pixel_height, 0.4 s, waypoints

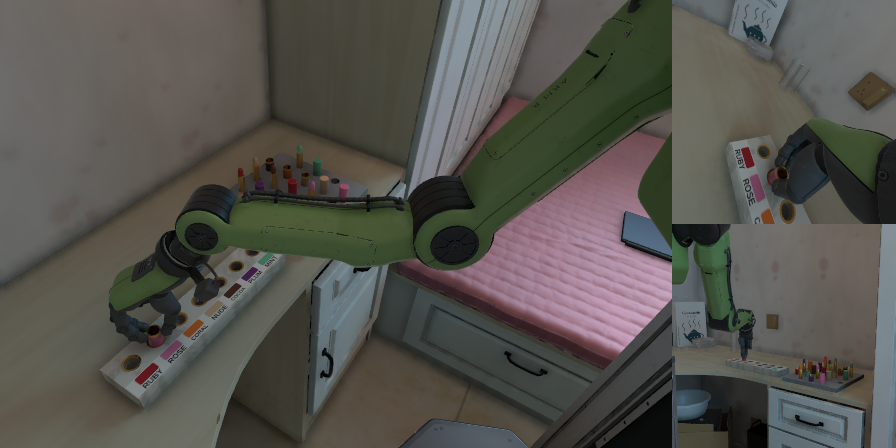R -231 543 356, 0 100 0, -99 0 -14, 17, tips 15 30 124, 24 61 125, 6 63 125, -10 43 56. Camera 601, 4 67 74, 100 -6 0

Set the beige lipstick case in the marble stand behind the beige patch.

R176286091500515499507t500497500i499506500m500503500r500499505
